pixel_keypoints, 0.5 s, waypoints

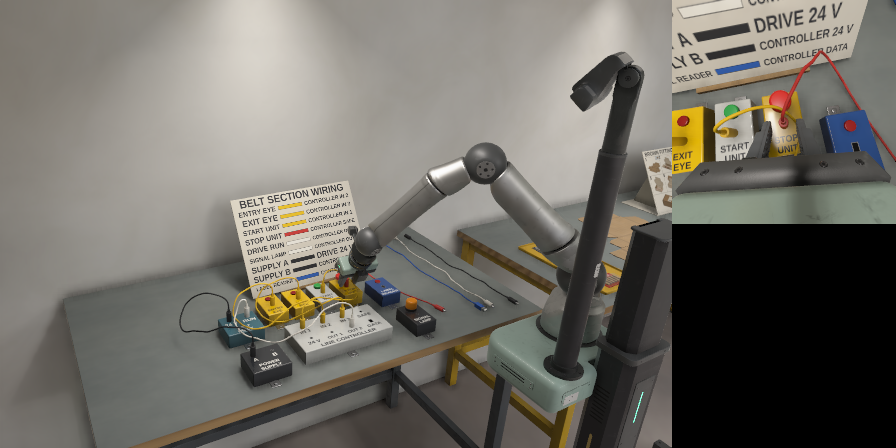R 36 169 1688, -24 55 80, 91 -16 38, 34. Base. Camera 882, 3 -92 -39

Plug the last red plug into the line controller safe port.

R524547492503581492522575494 B500500500
